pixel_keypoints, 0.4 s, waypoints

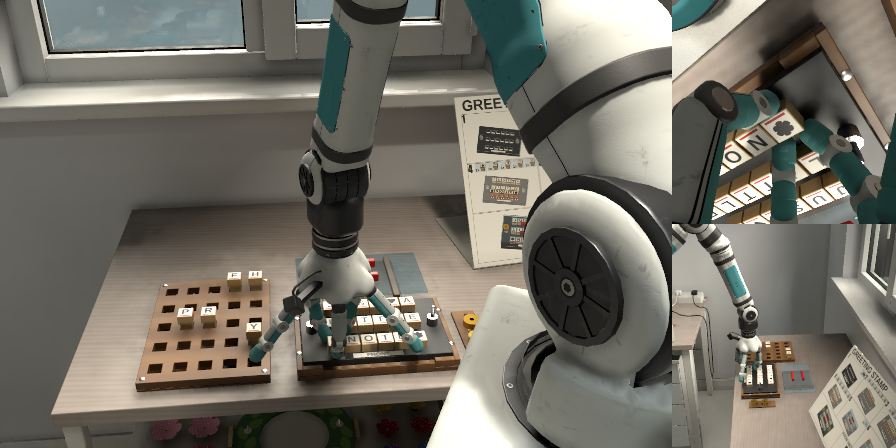R -1 160 900, 0 88 48, -9 -48 87, 22, tips 0 -19 147, 109 -36 133, 11 15 147, -11 15 147, -107 -35 135. Base. Camera 1350, -1 -88 -48

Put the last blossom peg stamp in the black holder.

R498561499500686496497655501t500499500i499500501m501502500r499501500l500500500 B500500500
